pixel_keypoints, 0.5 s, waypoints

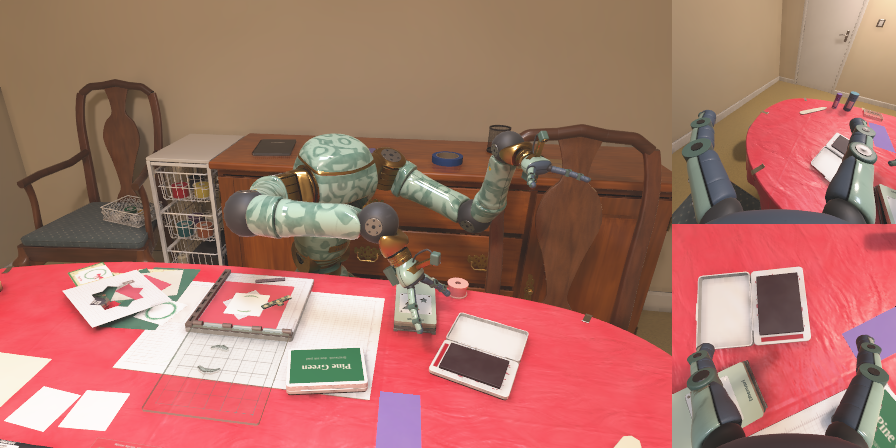R 161 143 771, 54 84 2, -53 36 -77, 83, tips 0 -60 90, 0 60 91. L 407 -75 859, 26 51 -82, -97 11 -24, 83, tips 0 58 92, 0 -57 92. Camera 547, -1 -91 -42

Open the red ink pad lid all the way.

R508482541568549505533586516t500500500i500500500 L684398500698440500746433500t500500500i500499500
